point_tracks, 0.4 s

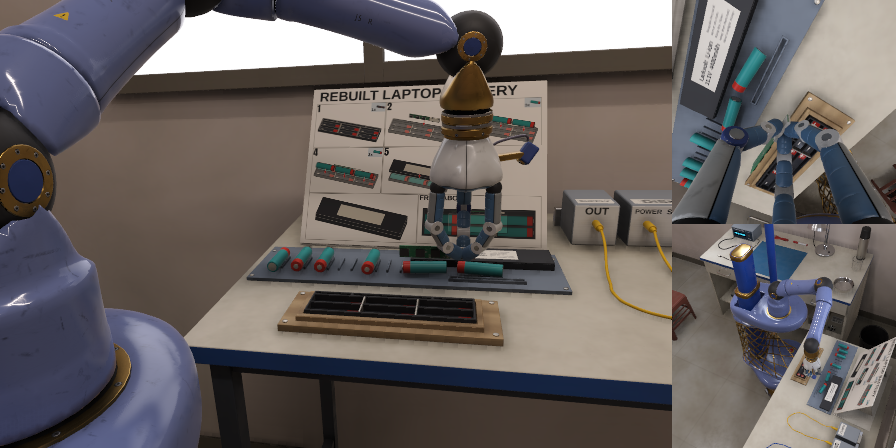R 167 32 667, 7 93 36, -21 36 -91, 2, tips 0 -10 147, 4 5 146, -8 5 145. Base. Camera 315, -5 -95 -31
0: (464.8, 157.6, 0.624)
1: (462.4, 243.9, 0.677)
2: (462.7, 250.7, 0.657)
3: (0.000, -0.010, 0.147)
4: (0.004, 0.005, 0.146)
5: (-0.008, 0.005, 0.145)
base: (0.000, 0.000, 0.000)

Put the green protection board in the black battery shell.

0: (418.2, 183.7, 0.605)
1: (419.1, 270.0, 0.659)
2: (418.1, 277.3, 0.641)
3: (0.000, 0.000, 0.142)
4: (-0.002, -0.004, 0.141)
5: (-0.002, -0.001, 0.141)
